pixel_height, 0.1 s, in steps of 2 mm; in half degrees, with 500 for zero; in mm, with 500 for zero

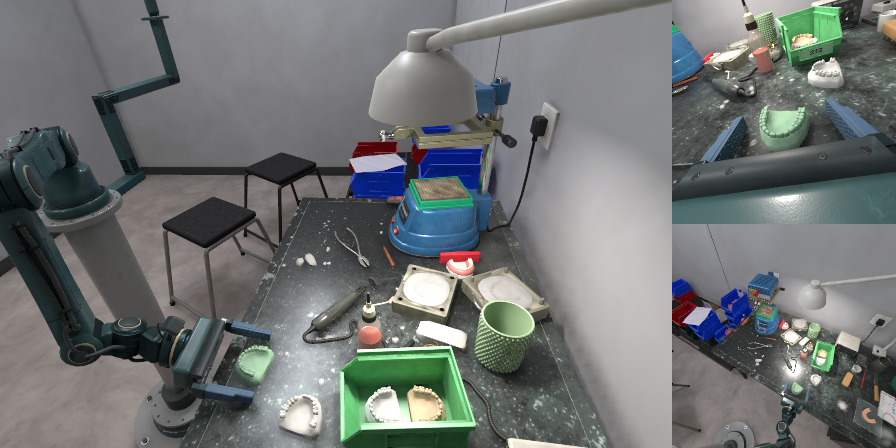R -177 521 377, 95 29 -7, -7 0 -100, 110. Camera 1297, -4 54 84, 100 7 0

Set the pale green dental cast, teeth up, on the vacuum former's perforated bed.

R255362388500500500460
